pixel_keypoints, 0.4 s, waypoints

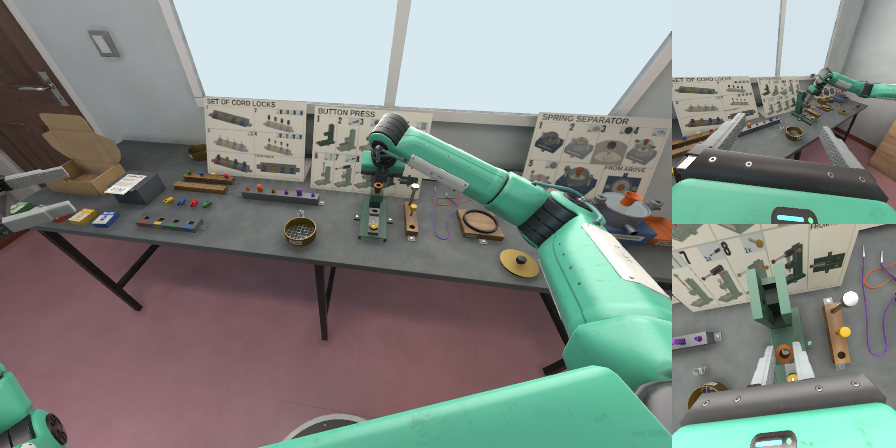R 130 -125 745, 6 36 93, 99 11 -10, 26. L -483 -59 429, 76 -40 51, 64 58 -50, 110. Camera 587, 0 -71 -70

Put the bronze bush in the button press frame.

R545407511538441508544443512 L130487500
